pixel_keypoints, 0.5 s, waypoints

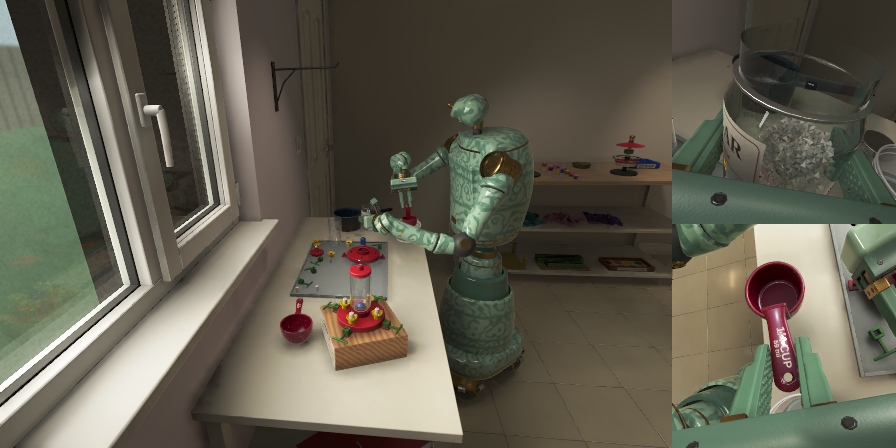R 301 -77 1614, 7 95 -30, -99 11 11, 20. L 147 -28 1642, -21 -14 97, 97 -12 20, 78. Base. Camera 1525, -4 -93 -37

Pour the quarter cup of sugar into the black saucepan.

R569471512573511519568510516 L542495500542487499523490501 B500500500
